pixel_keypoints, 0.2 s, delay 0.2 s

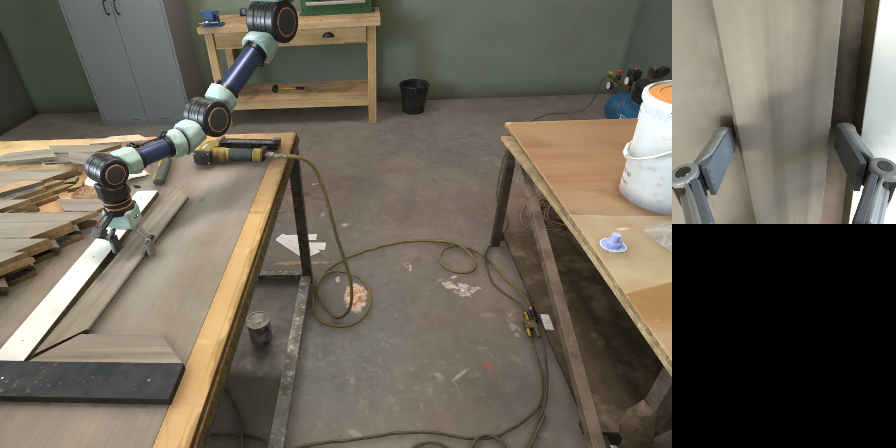R -526 69 1137, 1 83 56, -99 -6 10, 83. Base. Camera 779, -6 -83 -56

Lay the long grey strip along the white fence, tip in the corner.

R290480494316542500277531491 B500500500
